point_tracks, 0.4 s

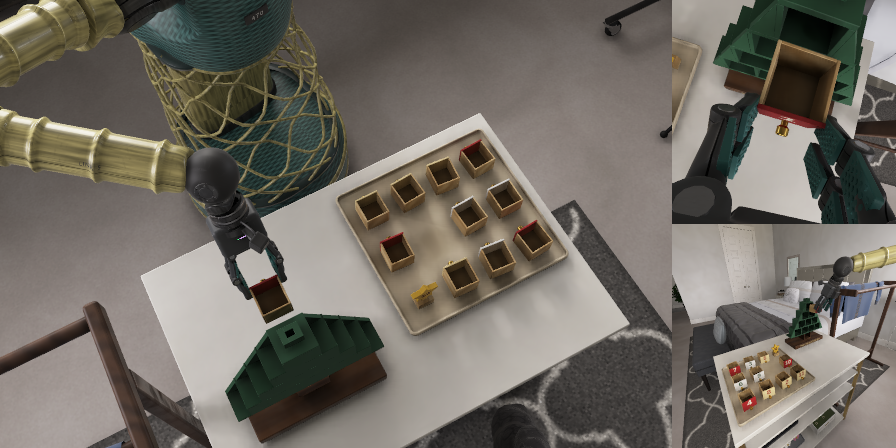R -132 90 1292, 26 71 65, -89 44 -13, 53. Base. Camera 1491, -6 -41 -91
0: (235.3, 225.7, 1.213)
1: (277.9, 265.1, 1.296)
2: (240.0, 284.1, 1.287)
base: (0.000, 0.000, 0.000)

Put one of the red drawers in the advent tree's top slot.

0: (237.8, 231.4, 1.209)
1: (279.2, 271.5, 1.291)
2: (243.6, 289.3, 1.282)
